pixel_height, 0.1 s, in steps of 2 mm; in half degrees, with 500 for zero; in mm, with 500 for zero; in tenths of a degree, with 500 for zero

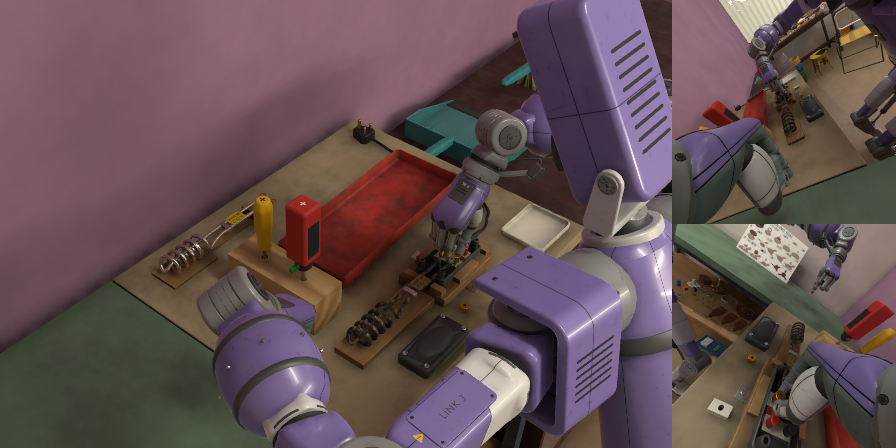R 230 1025 1152, 0 100 0, -71 0 -71, 2, tips 16 34 124, 16 59 126, 7 44 72, -10 40 64. L -39 945 829, 0 100 0, -49 0 -87, 0, tips 21 -44 80, 17 -46 124, 6 -44 75, -10 -40 66. Base. Camera 1926, 1 64 77, 100 -2 0

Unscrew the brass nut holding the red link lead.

R455252451500482500498t501515495i503482493m500500497r500500497 L292360491500500500500t500500499i499499501m500500501r500500501 B500500500
